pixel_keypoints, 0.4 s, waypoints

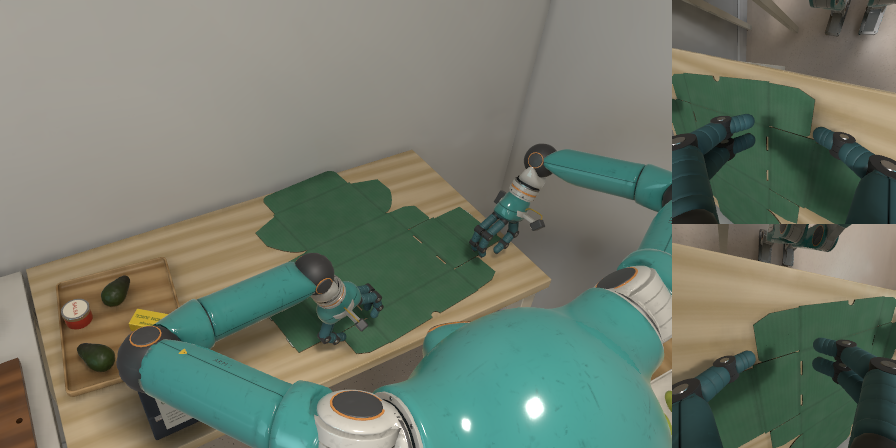R 346 60 1390, -39 83 39, -71 0 -70, 60, tips 0 -39 138, 12 38 139, -12 38 139. L 42 200 1223, 34 49 80, -74 67 -9, 60, tips 0 39 137, 12 -38 138, -12 -38 138. Base. Camera 1028, 3 -74 -67

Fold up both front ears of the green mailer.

R672490518656553518636554515t500499500i500500500m500500500 L499631521504685519534642519t500501501i500500500m500500500
